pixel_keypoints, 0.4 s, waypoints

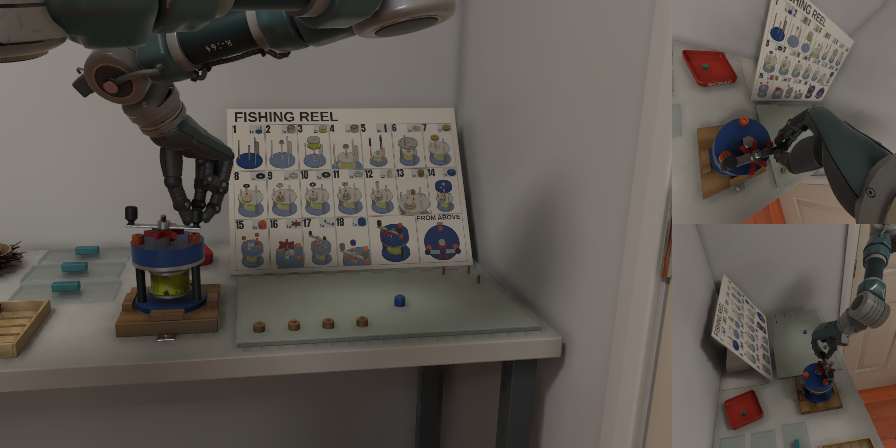R -189 -15 852, -1 97 26, 57 -20 80, 6, tips 15 37 124, 24 56 125, 6 59 125, -10 43 56, -22 42 51. Base. Camera 361, 1 -97 -26

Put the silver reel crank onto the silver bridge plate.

R354348500350486497367479503t500497500i500504500m500504500r500500500l501500500 B500500500
